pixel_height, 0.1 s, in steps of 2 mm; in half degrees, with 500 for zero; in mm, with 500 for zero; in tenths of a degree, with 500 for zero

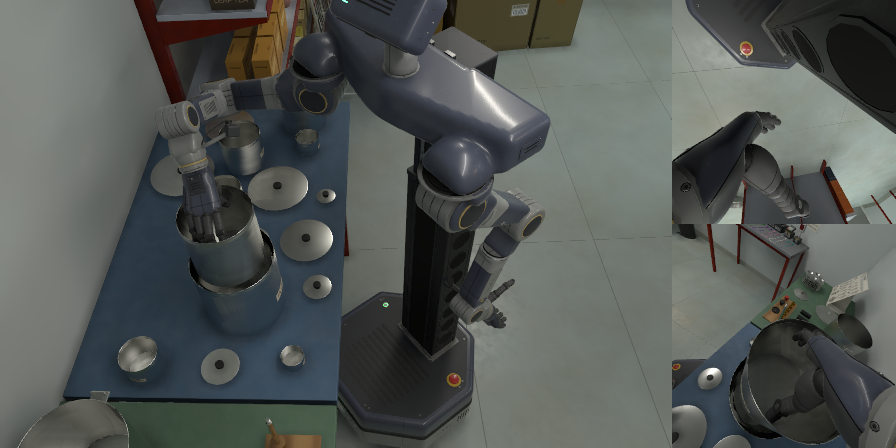R -299 924 788, 20 97 9, 8 8 -99, 96, tips 11 -3 123, 22 130 107, 4 130 109, -12 131 104, -30 123 85. L 385 1406 868, 80 19 57, 15 -98 11, 96, tips 15 21 118, 21 -115 119, 4 -115 120, -13 -116 117, -28 -113 96. Base. Camera 2051, -5 77 64, 100 7 0

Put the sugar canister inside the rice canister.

R229228550501500500500t514446456i506507495m500522480r500500500l492512475 L504297323t500500500m500499501r500500500 B500500500
